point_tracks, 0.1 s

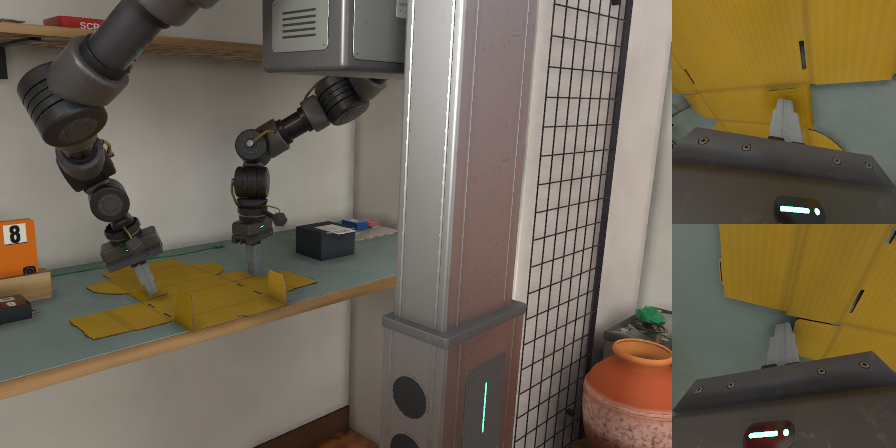R -196 107 1401, -2 98 22, -39 19 -90, 0. L -385 133 1231, 26 86 44, -91 36 -18, 0. Base. Camera 415, 2 -98 -21
0: (251.7, 218.7, 1.375)
1: (254.5, 267.2, 1.410)
2: (250.2, 269.4, 1.392)
10: (126.4, 237.7, 1.178)
11: (145.4, 288.6, 1.229)
12: (154.7, 284.9, 1.233)
base: (0.000, 0.000, 0.000)

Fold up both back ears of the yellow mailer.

0: (250.9, 215.8, 1.373)
1: (252.9, 264.7, 1.406)
2: (248.5, 266.7, 1.388)
10: (127.1, 238.7, 1.180)
11: (146.4, 289.3, 1.231)
12: (155.7, 285.6, 1.235)
